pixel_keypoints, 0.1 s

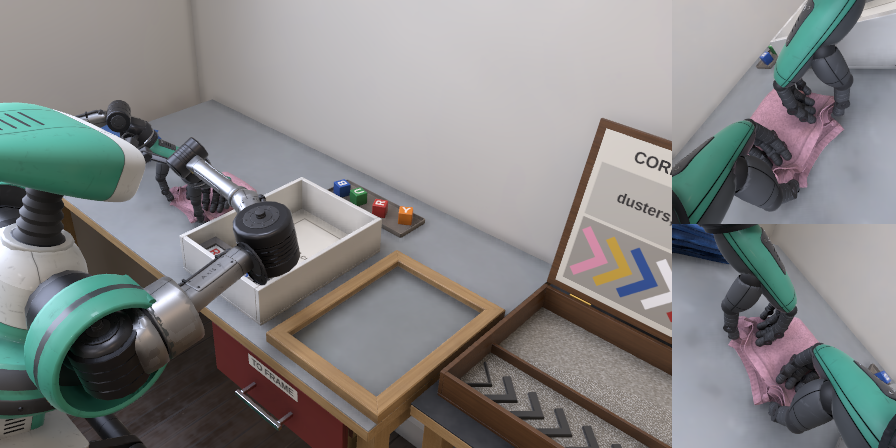R -288 -27 1555, -8 81 57, 25 -54 80, 25, tips 15 27 125, 22 67 126, 4 68 125, -12 68 122, -28 70 109. L -355 -67 1617, 1 86 51, -97 13 -21, 27, tips 15 -25 124, 21 -66 125, 4 -67 125, -13 -69 121, -28 -70 110. Base. Camera 873, 2 -83 -56

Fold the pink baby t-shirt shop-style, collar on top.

R367411501365488503372475498t500505499i499493499m500495500r500495500l500495500 L338384502336458502353456501t500496500i500505500m500504500r500504500l500505500 B500500500
